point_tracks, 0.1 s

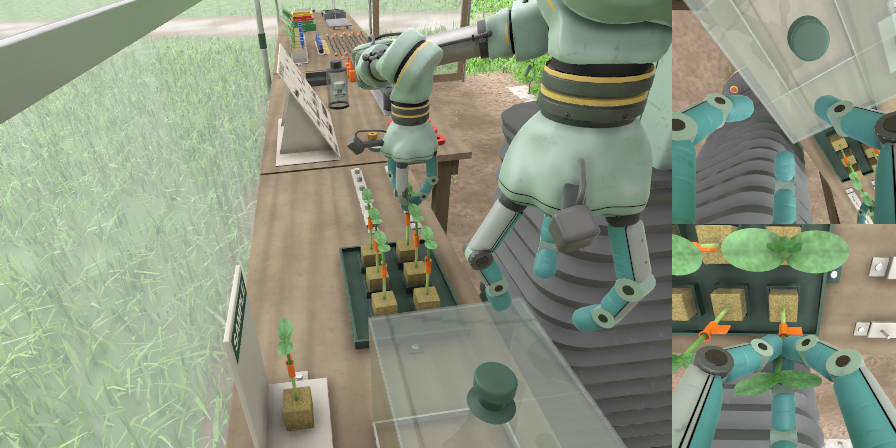R 128 -42 783, 7 84 54, 40 -52 75, 0, tips 0 -9 147, 5 2 147, -8 4 146. L 170 54 360, 7 84 54, -99 11 -4, 54, tips 0 35 147, 30 -18 147, -31 -17 147. Base. Camera 539, -7 -84 -54
0: (408.5, 135.7, 0.718)
1: (405.4, 202.1, 0.775)
2: (408.6, 196.7, 0.790)
3: (0.000, -0.009, 0.147)
4: (0.005, 0.002, 0.147)
5: (-0.008, 0.004, 0.146)
10: (575.6, 152.6, 0.295)
11: (498.9, 293.6, 0.358)
12: (586.9, 283.2, 0.361)
13: (0.000, 0.035, 0.147)
14: (0.030, -0.018, 0.147)
15: (-0.031, -0.017, 0.147)
base: (0.000, 0.000, 0.000)

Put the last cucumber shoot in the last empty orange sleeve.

0: (408.5, 136.0, 0.717)
1: (404.5, 202.2, 0.775)
2: (409.6, 197.2, 0.789)
3: (0.000, -0.005, 0.145)
4: (0.001, 0.000, 0.145)
5: (-0.004, 0.001, 0.144)
10: (575.5, 152.6, 0.295)
11: (498.5, 293.6, 0.358)
12: (587.1, 283.2, 0.361)
